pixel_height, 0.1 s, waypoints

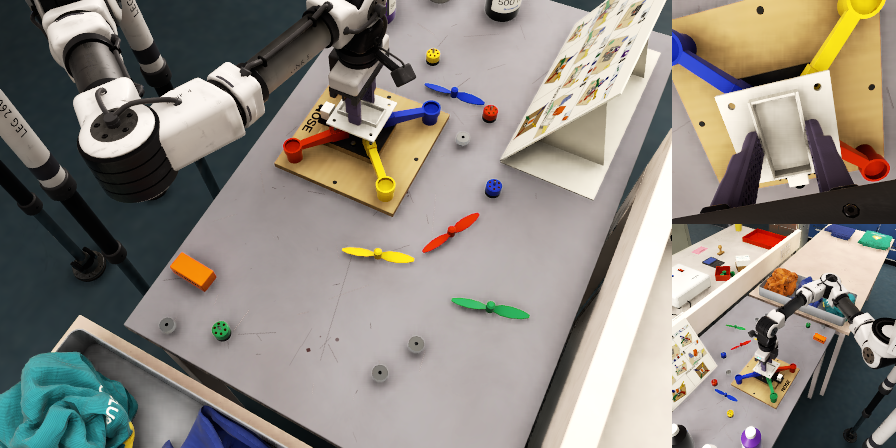R -14 801 664, 0 100 0, -48 0 -88, 36. Base. Camera 896, -6 87 49, 100 7 0

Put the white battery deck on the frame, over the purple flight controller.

R361111084500500500490 B500500500
